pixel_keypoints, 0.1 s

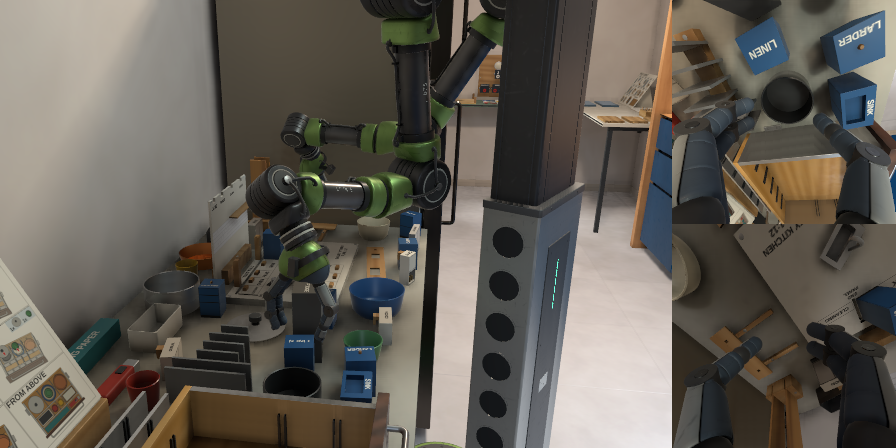R -69 -63 1756, -2 95 31, -63 23 -74, 49, tips 0 -33 145, 12 33 146, -12 33 146. L -64 176 1023, -9 96 26, 88 20 -44, 65, tips 0 41 145, 12 -41 147, -12 -41 147. Base. Camera 640, 0 -95 -32

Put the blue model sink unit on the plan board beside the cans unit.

R476408500484464502467471498t500500500i500500500m500500500 L502578459526685468473675450t500500500i500499500m500499500 B500500500
